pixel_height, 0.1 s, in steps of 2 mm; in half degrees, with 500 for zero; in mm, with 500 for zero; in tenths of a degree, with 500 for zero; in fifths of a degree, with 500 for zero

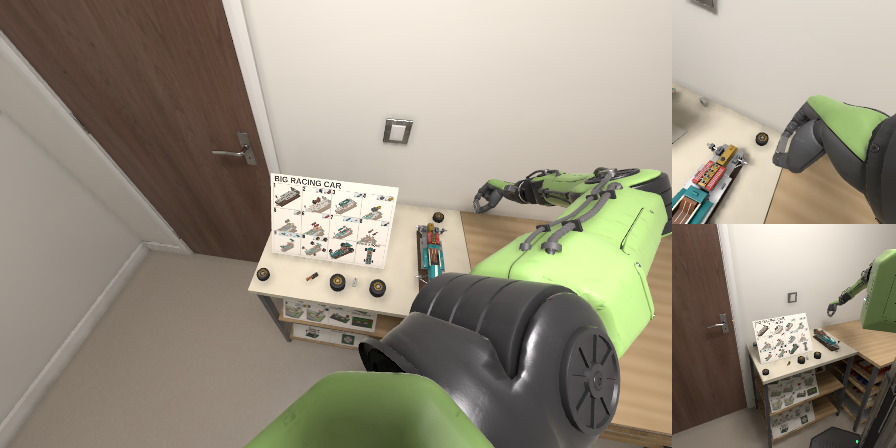R 466 605 548, -26 96 3, 12 0 99, 14, tips 15 27 124, 15 67 125, 6 45 63, -11 43 55. Base. Head -38 52. Camera 812, 0 79 61, 100 0 0

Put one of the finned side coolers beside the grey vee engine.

R466217084501502502486t505539482i508461480m500500500r500500500 B500500500
